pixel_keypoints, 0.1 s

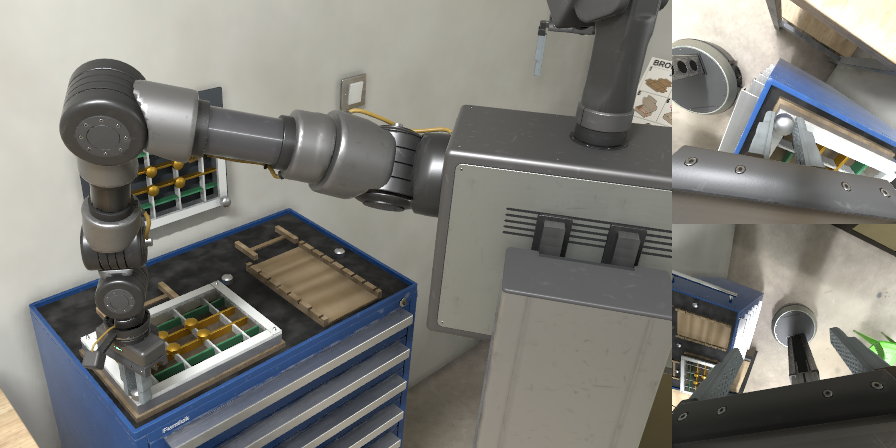R 426 -274 1238, -3 87 49, 96 15 -22, 110. L -327 276 1134, -3 87 49, -83 -30 48, 24. Base. Camera 850, 3 -87 -49

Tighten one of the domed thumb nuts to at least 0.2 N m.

R748170499697267499771278499 L296662500302742497305753502 B500500500
